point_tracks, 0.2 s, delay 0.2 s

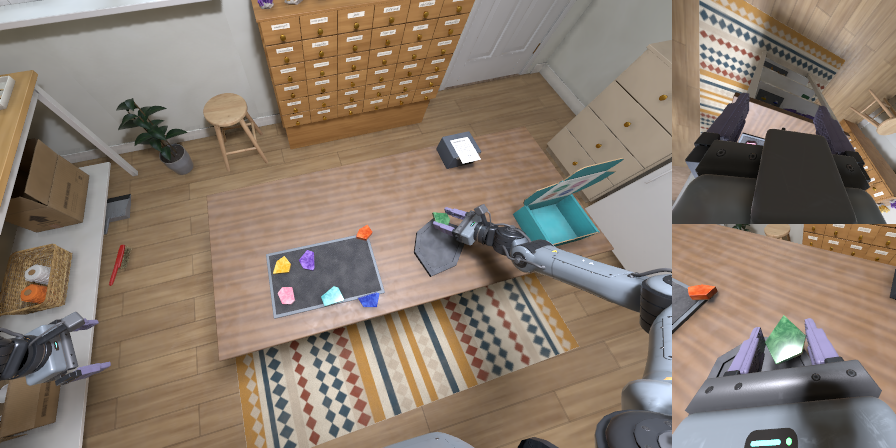R 364 -19 896, -59 -32 74, 66 -72 21, 57. L -552 278 602, 3 31 95, -52 -81 28, 94. Head -13 66. Camera 1757, 0 -41 -91
0: (477.0, 229.4, 0.807)
1: (435.6, 225.6, 0.888)
2: (448.5, 209.4, 0.904)
10: (34.7, 353.4, 0.488)
11: (86.7, 322.1, 0.618)
12: (99.8, 368.9, 0.586)
head: (-0.235, 1.151)

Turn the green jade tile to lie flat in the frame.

0: (470.8, 233.9, 0.800)
1: (434.6, 222.1, 0.893)
2: (450.4, 212.1, 0.902)
10: (34.8, 353.3, 0.488)
11: (86.7, 322.0, 0.618)
12: (100.0, 368.8, 0.586)
